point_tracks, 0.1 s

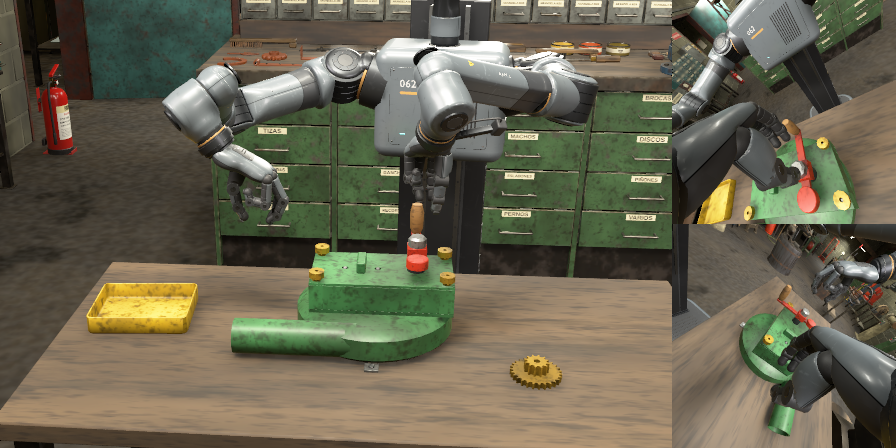R -142 -17 1507, 0 93 37, 100 3 -7, 32, tips 17 26 122, 26 74 124, 6 74 123, -13 40 66. L 162 -43 1459, -1 92 38, 19 38 -91, 41, tips 17 -17 124, 26 -74 125, 6 -75 124, -13 -40 66. Base. Camera 763, 0 -93 -38
0: (252.6, 148.0, 1.463)
1: (240.3, 212.7, 1.509)
2: (269.2, 213.6, 1.506)
3: (0.017, 0.026, 0.122)
4: (0.026, 0.074, 0.124)
5: (0.006, 0.074, 0.123)
6: (-0.013, 0.040, 0.066)
10: (433.4, 130.3, 1.413)
11: (435.1, 204.3, 1.431)
12: (424.7, 191.8, 1.486)
13: (0.017, -0.017, 0.124)
14: (0.026, -0.074, 0.125)
15: (0.006, -0.075, 0.124)
16: (-0.013, -0.040, 0.066)
base: (0.000, 0.000, 0.000)

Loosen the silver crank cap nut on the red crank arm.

0: (252.6, 148.5, 1.463)
1: (235.1, 212.9, 1.510)
2: (274.5, 214.3, 1.505)
3: (0.017, 0.013, 0.123)
4: (0.027, 0.080, 0.125)
5: (0.006, 0.080, 0.124)
6: (-0.013, 0.040, 0.067)
10: (421.2, 145.1, 1.421)
11: (418.5, 214.5, 1.456)
12: (417.8, 209.8, 1.476)
13: (0.020, -0.051, 0.114)
14: (0.025, -0.059, 0.121)
15: (0.006, -0.060, 0.119)
16: (-0.013, -0.040, 0.064)
